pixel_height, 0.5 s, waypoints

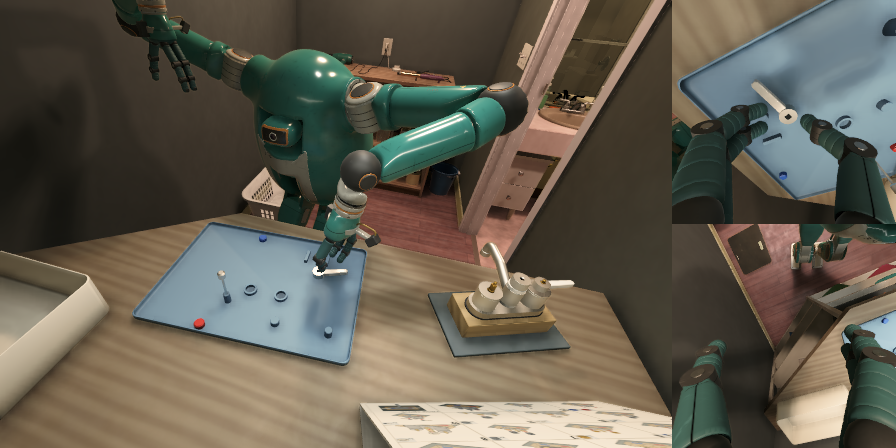R -427 235 870, 1 100 0, 83 -1 -55, 126, tips 0 -75 146, 12 74 147, -12 74 147. L 20 485 472, -17 98 2, -60 -9 -79, 36, tips 0 27 145, 12 -26 146, -12 -26 147. Base. Camera 545, 4 63 78, 100 -7 0

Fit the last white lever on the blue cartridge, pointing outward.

R170079310 L323257062496497480500t500499500i500500500m500500500
